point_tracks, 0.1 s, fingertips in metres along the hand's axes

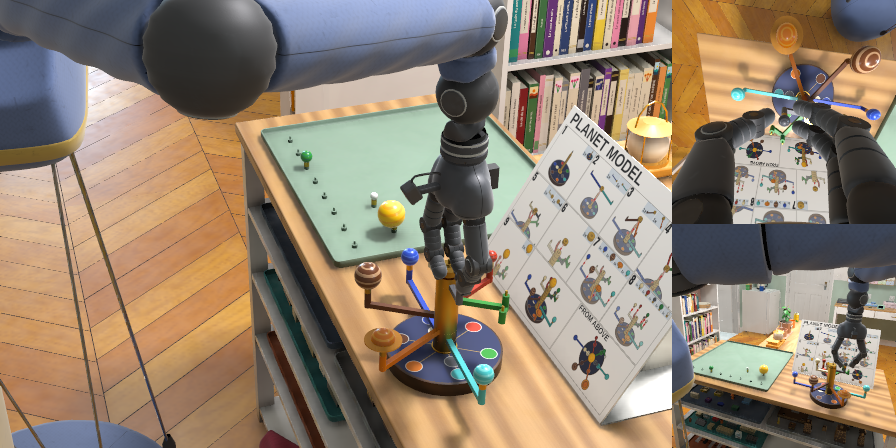R 162 63 1503, 1 85 53, -36 -49 79, 23, tips 0 -23 177, 15 21 178, -15 22 178. Base. Camera 1047, -1 -85 -53
0: (460.4, 193.0, 1.440)
1: (463.0, 278.6, 1.486)
2: (448.9, 262.0, 1.520)
3 thumb: (0.000, -0.023, 0.177)
4 index: (0.015, 0.021, 0.178)
5 middle: (-0.015, 0.022, 0.178)
base: (0.000, 0.000, 0.000)

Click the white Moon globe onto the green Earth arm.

0: (460.0, 179.3, 1.435)
1: (462.5, 265.6, 1.482)
2: (448.4, 249.1, 1.516)
3 thumb: (0.000, -0.024, 0.177)
4 index: (0.015, 0.022, 0.179)
5 middle: (-0.015, 0.022, 0.179)
